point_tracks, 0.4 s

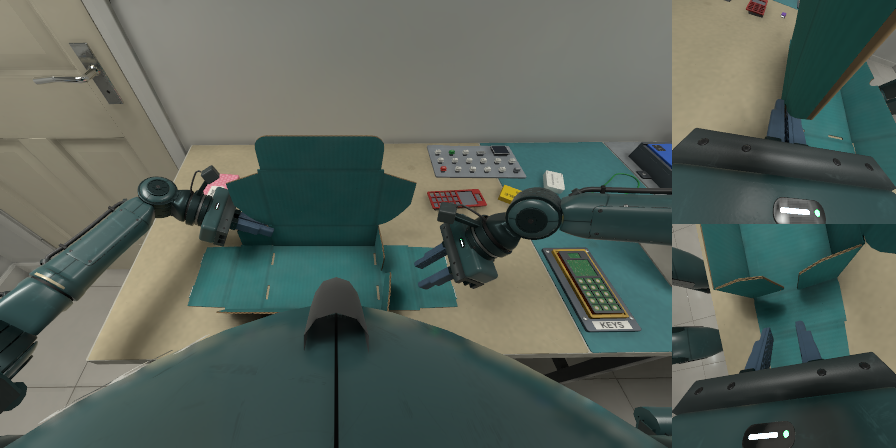R 167 93 533, -52 52 68, 1 -79 61, 33. L -145 11 597, 90 29 34, 0 76 -65, 2. Base. Head 0 52. Camera 538, 0 -62 -79
0: (478.2, 242.1, 0.451)
1: (426.0, 285.2, 0.517)
2: (420.9, 260.2, 0.549)
10: (207.3, 210.9, 0.557)
11: (265.9, 232.1, 0.590)
12: (267.6, 224.0, 0.604)
base: (0.000, 0.000, 0.000)
head: (0.001, 0.908)

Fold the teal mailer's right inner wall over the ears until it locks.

0: (483.3, 231.3, 0.450)
1: (450.5, 288.6, 0.515)
2: (440.5, 247.9, 0.570)
10: (209.1, 213.1, 0.560)
11: (266.9, 234.7, 0.596)
12: (268.3, 227.3, 0.610)
head: (0.002, 0.908)
